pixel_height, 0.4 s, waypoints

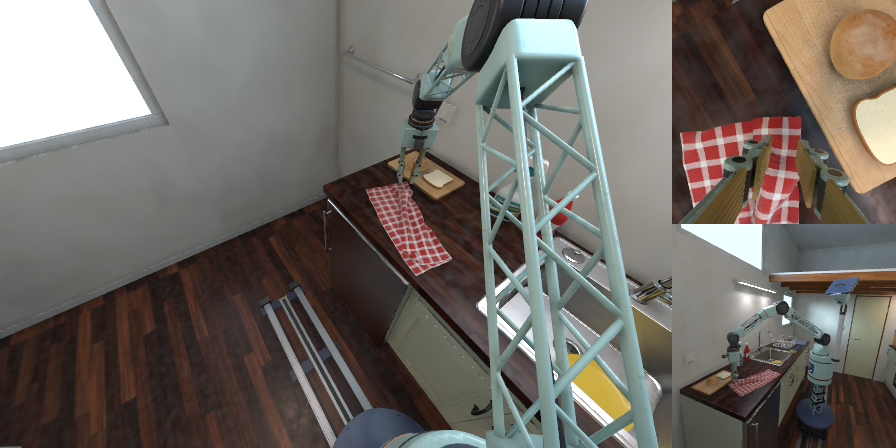R 306 666 865, 0 100 0, 100 0 -6, 34. Base. Head 19 48. Camera 907, 0 75 66, 100 0 0

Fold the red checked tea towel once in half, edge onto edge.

R402174249500555500504 B500500500
